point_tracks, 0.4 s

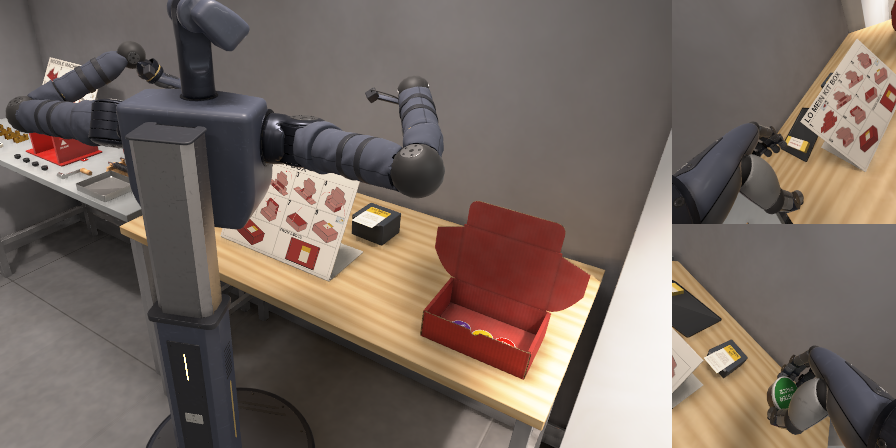R 194 -188 1373, 0 83 56, 34 -53 78, 41, tips 15 16 124, 21 69 126, 4 75 125, -13 68 122, -28 68 109. L -447 -322 1585, 6 84 54, -87 31 -38, 66, tips 15 -6 124, 21 -87 125, 4 -87 125, -12 -88 122, -28 -90 109. Base. Camera 1696, 2 -87 -50
0: (414.2, 105.8, 1.305)
1: (407.4, 155.2, 1.349)
2: (413.0, 145.1, 1.397)
3: (0.015, 0.016, 0.124)
4: (0.021, 0.069, 0.126)
5: (0.004, 0.075, 0.125)
6: (-0.013, 0.068, 0.122)
7: (-0.028, 0.068, 0.109)
10: (175.8, 74.7, 1.521)
11: (170.3, 118.0, 1.569)
12: (198.7, 111.4, 1.602)
13: (0.015, -0.006, 0.124)
14: (0.021, -0.087, 0.125)
15: (0.004, -0.087, 0.125)
16: (-0.012, -0.088, 0.122)
17: (-0.028, -0.090, 0.109)
base: (0.000, 0.000, 0.000)

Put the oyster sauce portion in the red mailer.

0: (414.0, 105.8, 1.305)
1: (408.0, 154.0, 1.355)
2: (412.2, 146.4, 1.390)
3: (0.015, 0.027, 0.123)
4: (0.021, 0.060, 0.124)
5: (0.004, 0.074, 0.125)
6: (-0.013, 0.066, 0.121)
10: (175.8, 74.7, 1.521)
11: (170.3, 118.0, 1.569)
12: (198.6, 111.4, 1.602)
13: (0.015, -0.007, 0.124)
15: (0.004, -0.088, 0.125)
base: (0.000, 0.000, -0.212)
